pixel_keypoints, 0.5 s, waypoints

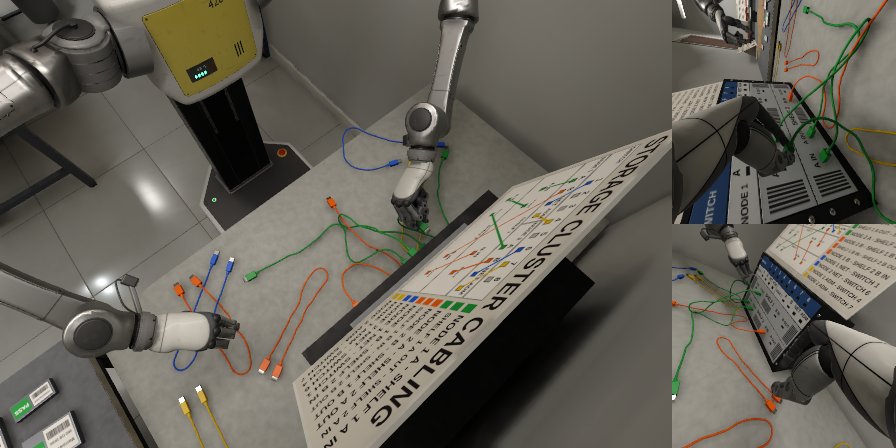R -230 213 723, 26 33 91, 96 -5 -26, 14, tips 15 29 134, 17 72 136, 7 47 80, -11 44 71. L 203 -5 846, 46 77 43, 76 -60 25, 3, tips 17 -38 133, 17 -66 135, 7 -48 67, -11 -47 60. Base. Camera 941, -1 -38 -93

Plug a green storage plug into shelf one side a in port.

R351646500t500500500i500499500m500499499r500500500 L569442496589501495585506497t501481493i503521492m500500500r500500500 B500500500
